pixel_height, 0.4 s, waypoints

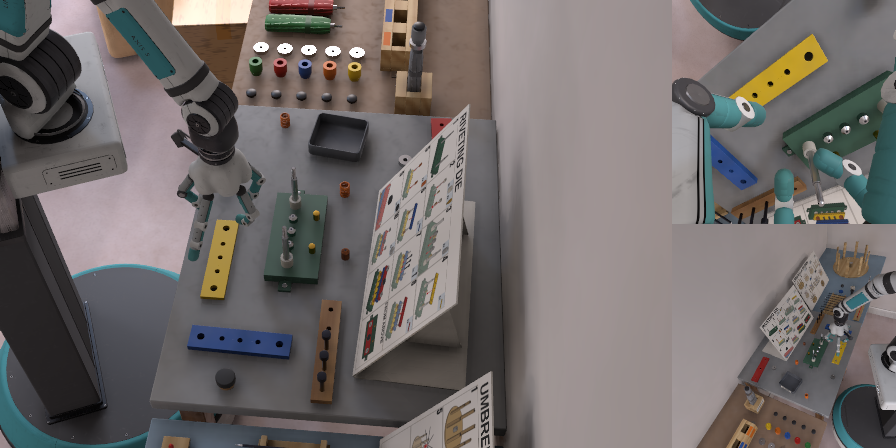R -199 1206 982, 0 100 0, 100 0 -8, 55, tips 0 -37 139, 113 -37 129, 20 28 136, -20 28 136, -112 -37 129. Base. Camera 1346, 0 79 62, 100 0 0

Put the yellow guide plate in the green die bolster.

R218242055500500500498t500502497i500500500m501500499r500500499l500500500 B500500500
